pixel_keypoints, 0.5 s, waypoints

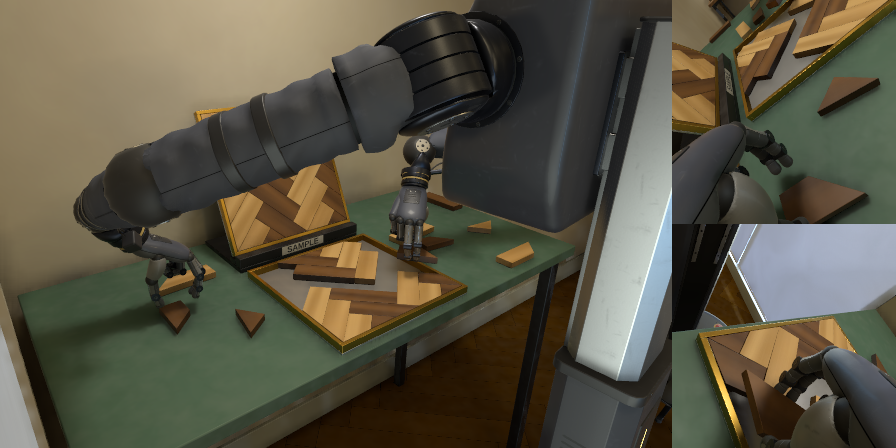R 172 57 1083, -1 92 39, -27 38 -89, 39, tips 15 19 124, 24 73 125, 6 73 125, -10 42 56, -22 42 51. L -302 136 936, -1 92 39, -78 24 -57, 50, tips 15 -14 124, 24 -79 125, 7 -80 125, -10 -40 66, -21 -39 60. Base. Camera 1339, 1 -92 -39

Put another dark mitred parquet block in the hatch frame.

R580470505576539499576553510t500515497i499492498m500493498r500500500l500500500 L331528493318623491357603495t500500500i500500500m500500500r500500500l500500500 B500500500
